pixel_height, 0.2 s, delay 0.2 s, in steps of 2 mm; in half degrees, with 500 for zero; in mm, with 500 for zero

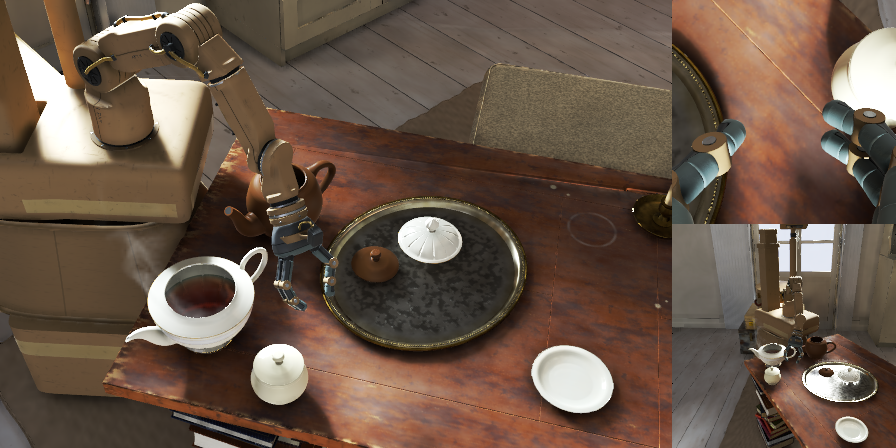R -21 1003 828, 30 78 -56, -83 -8 -55, 41, tips 0 -28 122, 10 27 123, -10 27 123. Camera 1543, 1 71 70, 100 -1 0

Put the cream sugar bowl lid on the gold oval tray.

R280322280498516500499t500500500i500500500m500499500
